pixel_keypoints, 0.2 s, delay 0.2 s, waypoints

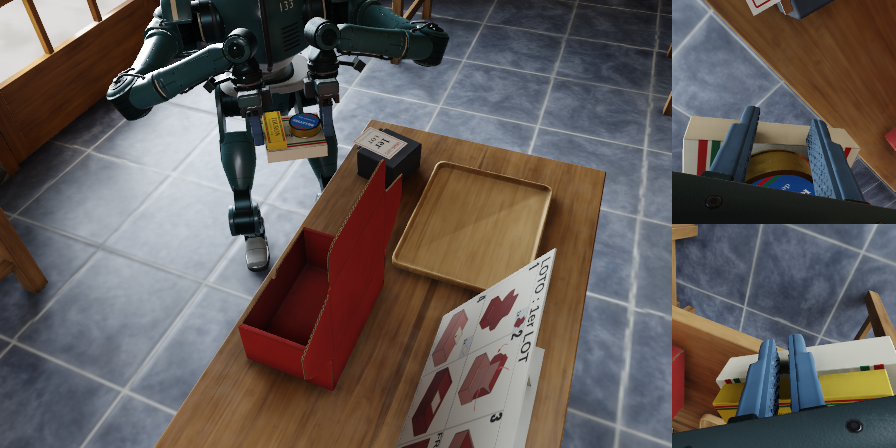R -174 -194 1286, 12 84 52, -10 -51 85, 9. L -22 -224 1308, 3 85 52, 19 50 -84, 38. Base. Camera 925, -4 -70 -71

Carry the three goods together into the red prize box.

R414293500427373498427364502 L484277499487360498483347499 B503486508
